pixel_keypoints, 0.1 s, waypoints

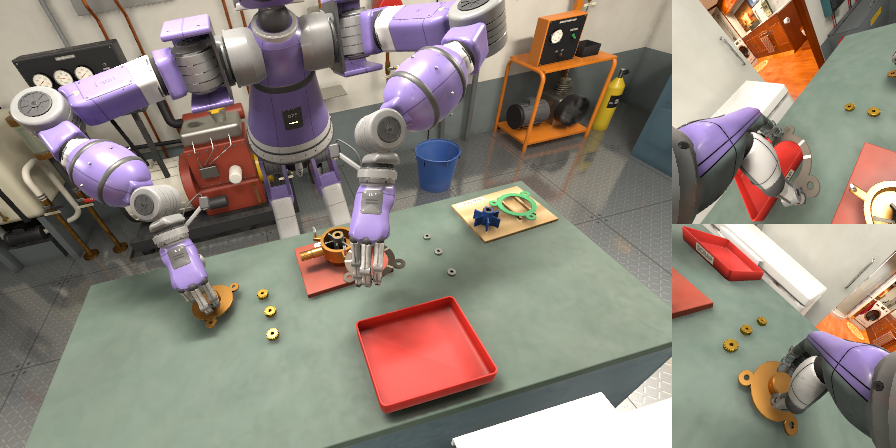R -270 155 729, 12 74 66, 43 56 -70, 30, tips 15 24 124, 24 69 125, 7 70 125, -10 43 56. L 56 61 624, 12 74 66, 23 -67 70, 85, tips 16 1 125, 21 -99 126, 4 -98 125, -12 -96 121. Base. Camera 607, -12 -74 -66

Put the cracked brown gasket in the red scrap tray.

R351548500372596492375614506t502520495i499491498m499491497r500499501 L539494446537544450546602454t499492501i500501501m500506500r500501500 B500500500
